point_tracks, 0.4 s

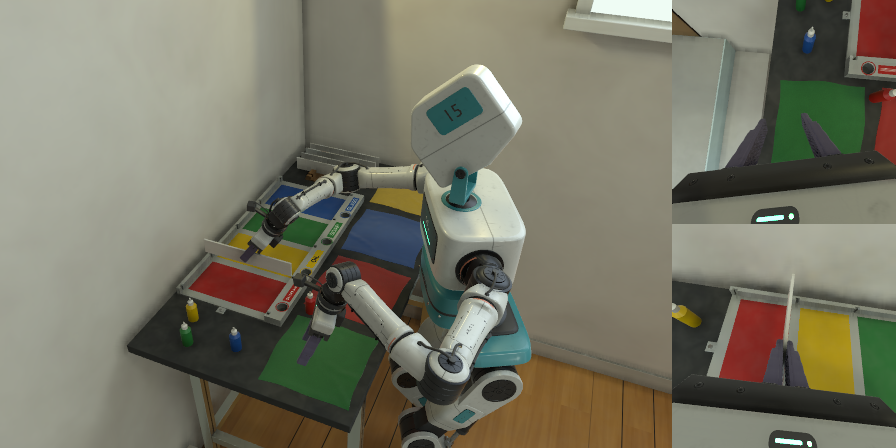R -275 98 1794, -54 52 66, 39 -55 74, 5. L -74 303 1427, -35 73 59, 13 -59 80, 64. Base. Camera 2058, 1 -80 -60
0: (263.0, 235.2, 1.714)
1: (243.2, 257.5, 1.784)
2: (247.3, 252.6, 1.803)
10: (321.2, 316.3, 1.356)
11: (307.6, 334.6, 1.460)
12: (301.6, 360.7, 1.393)
base: (0.000, 0.000, 0.000)

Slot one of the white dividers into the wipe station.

0: (248.6, 251.8, 1.652)
1: (228.8, 273.7, 1.724)
2: (232.3, 269.6, 1.739)
10: (321.3, 316.4, 1.356)
11: (307.7, 334.6, 1.460)
12: (301.7, 360.8, 1.393)
